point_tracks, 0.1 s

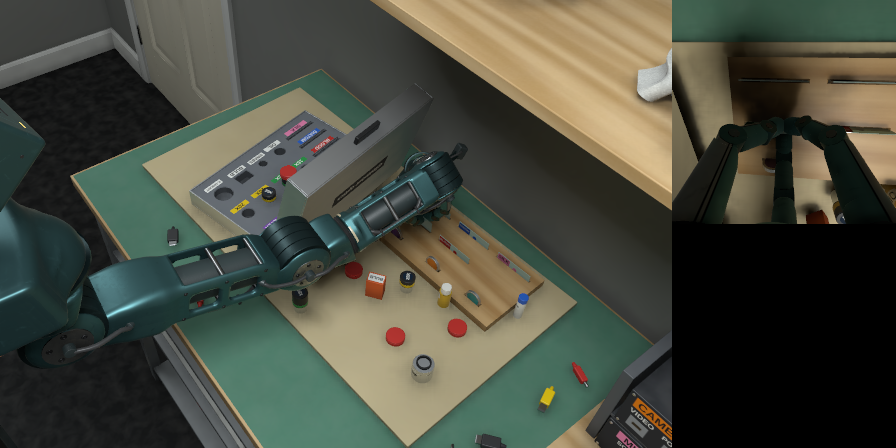R 169 -18 1343, 9 51 86, 19 83 -52, 0, tips 0 -8 152, 6 4 152, -8 5 152. Base. Camera 1900, 1 -67 -75
0: (423.7, 178.8, 1.240)
1: (421.3, 209.5, 1.348)
2: (424.0, 218.0, 1.338)
3: (0.000, -0.008, 0.152)
4: (0.006, 0.004, 0.152)
5: (-0.008, 0.005, 0.152)
base: (0.000, 0.000, 0.000)

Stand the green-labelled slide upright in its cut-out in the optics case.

0: (424.8, 170.6, 1.226)
1: (425.2, 201.7, 1.333)
2: (429.2, 209.9, 1.323)
3: (0.000, 0.000, 0.148)
4: (-0.005, -0.003, 0.145)
5: (0.003, -0.002, 0.146)
